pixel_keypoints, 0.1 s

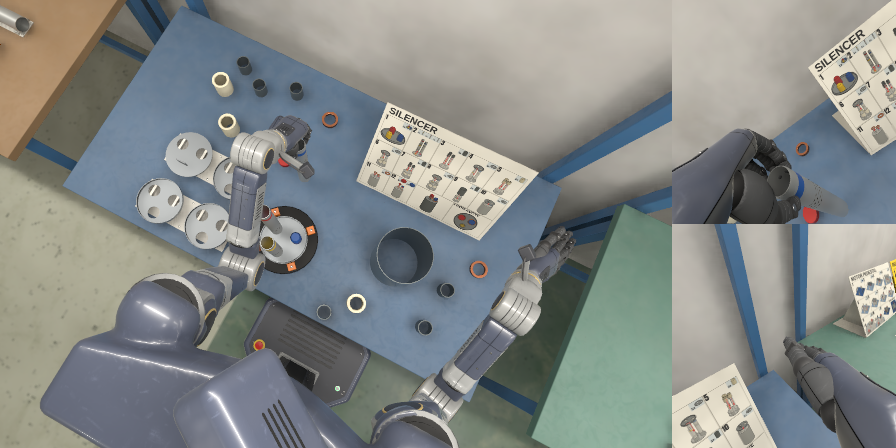R 423 33 937, -8 -49 87, 99 -11 3, 28, tips 55 104 74, 26 141 100, 4 154 102, -17 145 97, -40 123 85. L -93 -188 1021, 1 20 98, -46 87 -17, 28, tips 15 -27 124, 21 -70 125, 4 -69 125, -13 -64 121, -27 -66 109. Base. Camera 1260, 1 -18 -98

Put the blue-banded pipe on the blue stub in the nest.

R712570498673525498697520498i500503496m500500500r500500500l500500500 L456356496458395498465378495t502476492i499517495m501508498r500500500l500500500 B471477501
